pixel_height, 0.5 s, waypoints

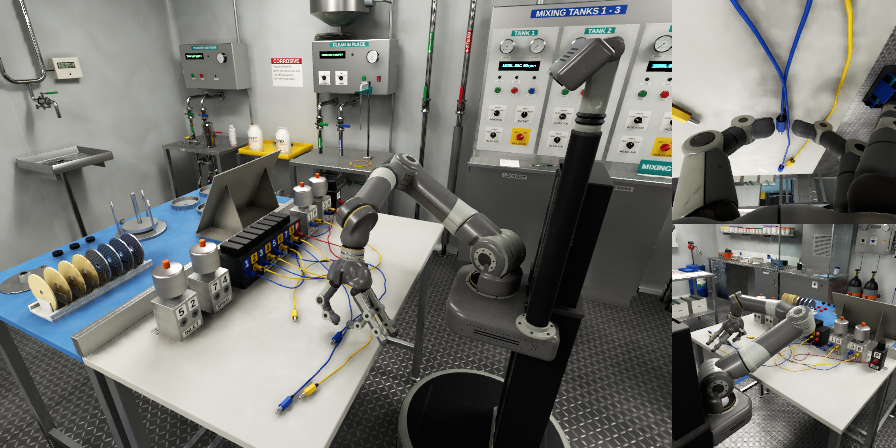R 7 640 757, -14 94 -31, 86 -4 -50, 20, tips 0 -23 157, 30 123 158, 0 20 159, -30 123 158. Base. Camera 668, -1 42 91, 100 2 0

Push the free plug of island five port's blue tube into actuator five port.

R341333003500500500493t500503499i500498501m500495499r500498501 B500500500
